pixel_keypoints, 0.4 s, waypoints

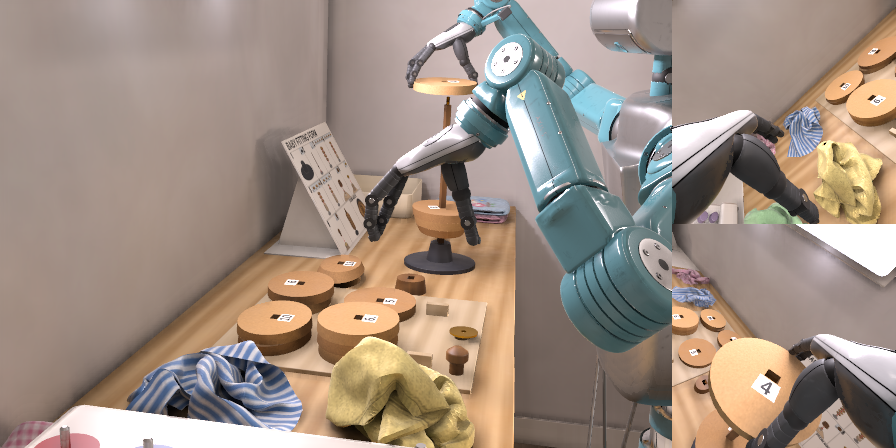R 228 -297 1698, -4 100 5, -99 -4 -15, 96, tips 16 -22 117, 21 117 118, 4 113 122. L 107 10 969, -2 97 24, 98 7 -21, 96, tips 15 12 123, 21 -106 124, 4 -106 125. Base. Camera 1289, 2 -97 -24

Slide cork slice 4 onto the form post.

R613208510636294510584289510t498509503i498480507m501489502 L591364500 B500500500
